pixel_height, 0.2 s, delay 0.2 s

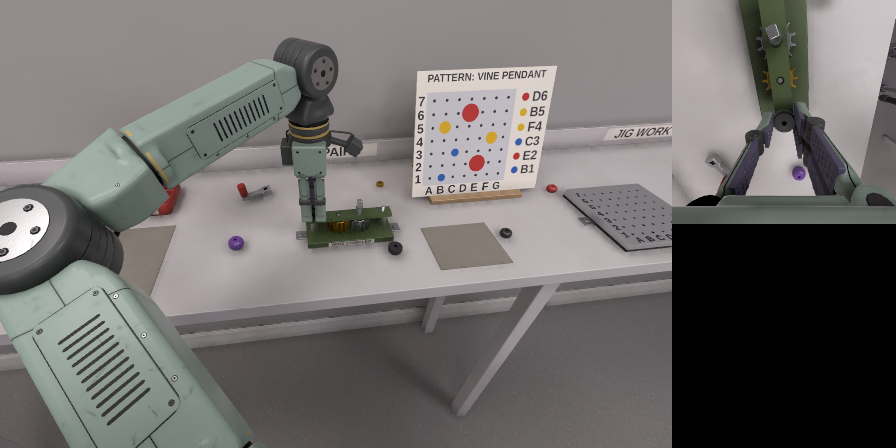R -42 374 479, 0 100 0, 2 0 -100, 24. Camera 444, 0 66 75, 100 0 0

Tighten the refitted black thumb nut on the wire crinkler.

R313206071500606500476
